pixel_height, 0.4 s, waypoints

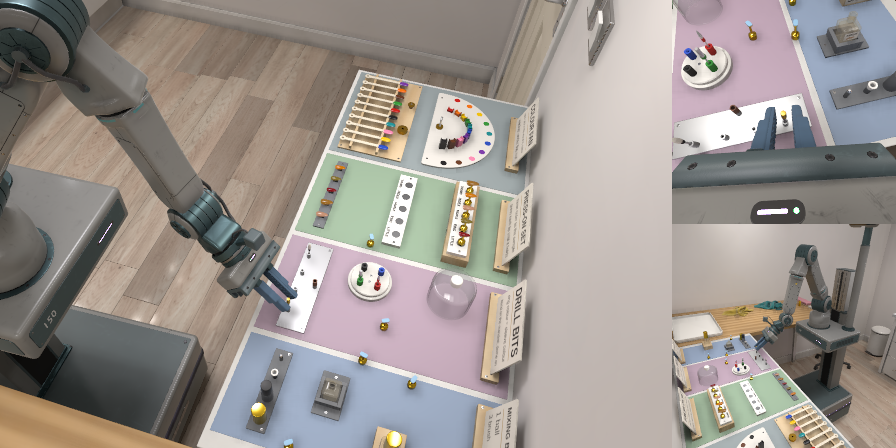R -44 835 479, 67 67 -32, -43 0 -90, 18. Base. Camera 877, 4 79 62, 100 -6 0

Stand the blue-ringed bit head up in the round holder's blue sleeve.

R285297045500500500482 B500500500
